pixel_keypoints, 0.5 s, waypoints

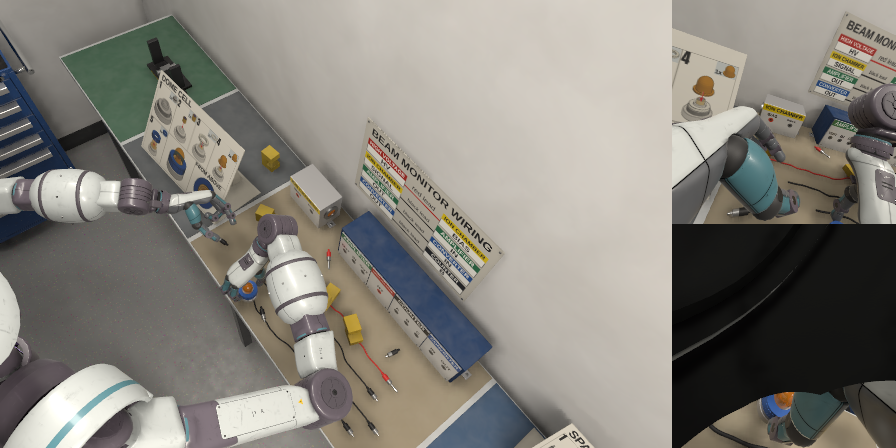R -262 189 1450, -9 50 86, -85 41 -32, 52, tips 21 20 153, 34 92 155, 9 92 154. L -329 11 1426, 58 73 36, -58 68 -44, 29, tips 21 -24 153, 22 -92 155, 9 -54 92. Camera 2293, 8 -50 -86

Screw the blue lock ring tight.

R408570504420593500402598509t502528495i499488498m499488497 L359458499380515499393494501t500500500i500499500m500500500
